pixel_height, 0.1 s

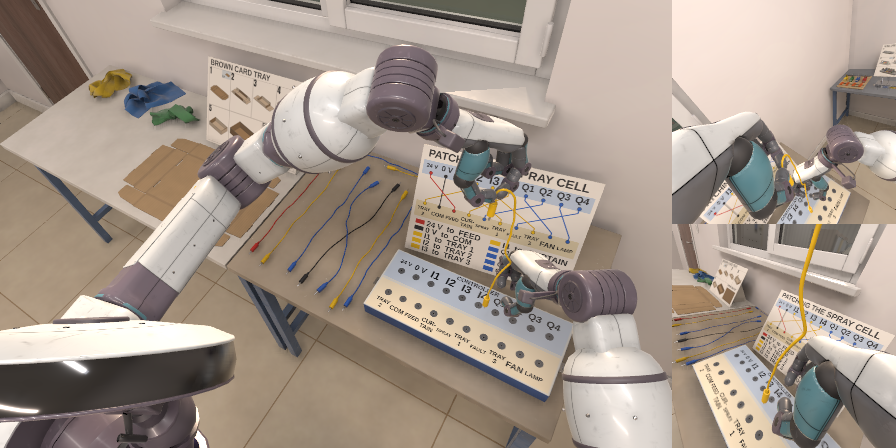R 230 887 472, -33 94 1, 5 1 100, 10, tips 24 37 133, 26 80 135, 9 54 93. L 173 570 475, 12 97 -23, -89 0 -46, 0, tips 25 -46 134, 28 -65 136, 9 -56 79. Base. Camera 1084, -11 78 62, 99 14 0

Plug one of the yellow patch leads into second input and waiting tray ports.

R502294197500500500501t500500500i500501500m500500500 L494196515500500500501t500495498i501505497m500500500 B500500500
